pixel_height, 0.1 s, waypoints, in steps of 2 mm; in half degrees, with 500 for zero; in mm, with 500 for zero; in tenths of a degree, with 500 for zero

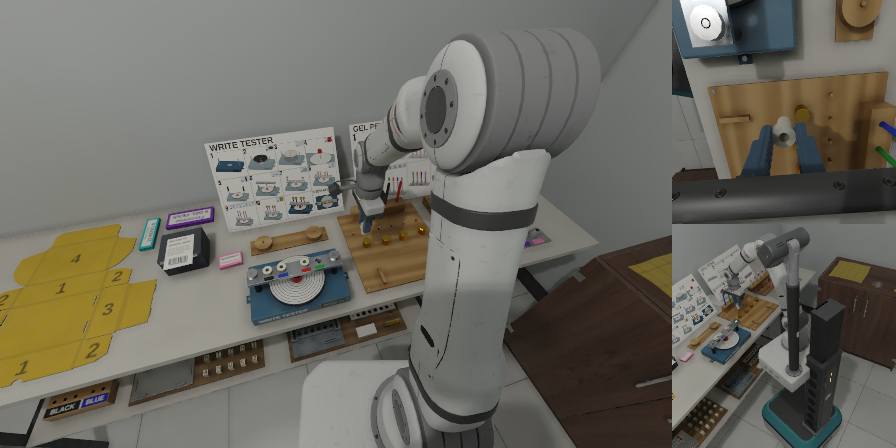R 82 544 498, 1 100 0, -27 0 96, 22. Base. Camera 1544, 0 74 68, 100 0 0

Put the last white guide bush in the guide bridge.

R333238512499500501494 B500500500
